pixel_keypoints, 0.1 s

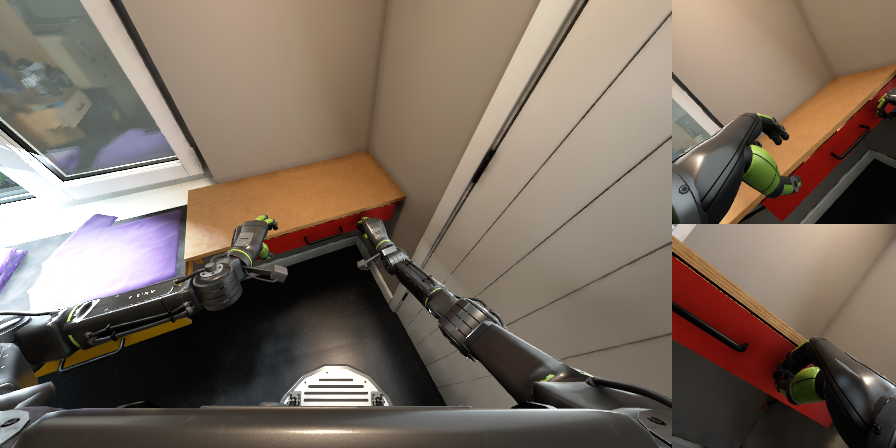R 97 14 879, -26 -6 96, -25 -96 -13, 0, tips 16 42 124, 24 52 125, 6 50 125, -10 41 60, -22 40 55. L -175 44 606, 10 19 98, 2 98 -20, 56, tips 15 -11 124, 24 -82 125, 7 -82 125, -10 -40 66, -22 -39 59. Base. Head 0 50. Camera 716, 0 -64 -77

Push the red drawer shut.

R536507502t500503499i500499500m500499499r500500500l500500500 L414513500434546499435500502t500500500i500500500m500500500r500500499l501500499 B500500500 E501500
